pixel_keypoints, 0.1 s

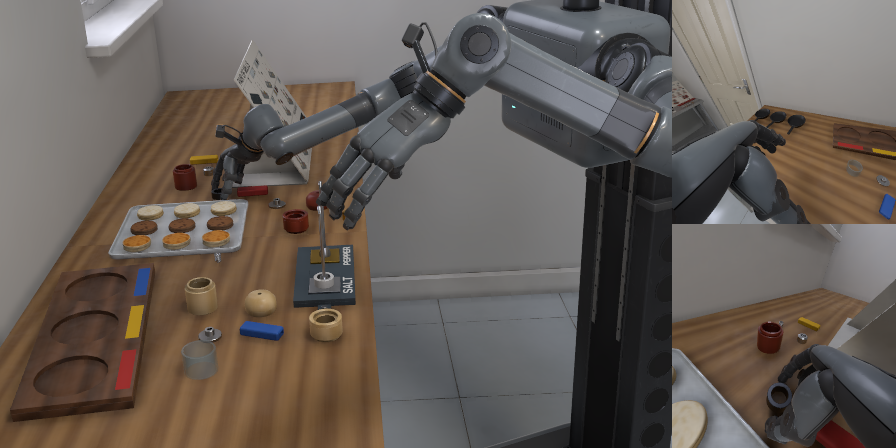R -267 -77 2042, -32 92 22, -31 -32 90, 30, tips 17 14 123, 26 78 125, 6 44 75, -13 40 67. L 36 -47 1097, -24 68 69, 70 -37 61, 96, tips 17 13 122, 29 -106 123, 6 -107 125, -18 -107 121. Base. Camera 1610, -6 -91 -41

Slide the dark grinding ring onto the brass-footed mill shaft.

R401377500388454502384446499t500502500i500498500m500500500r500500500 L554333500t500500500r500500500 B500500500
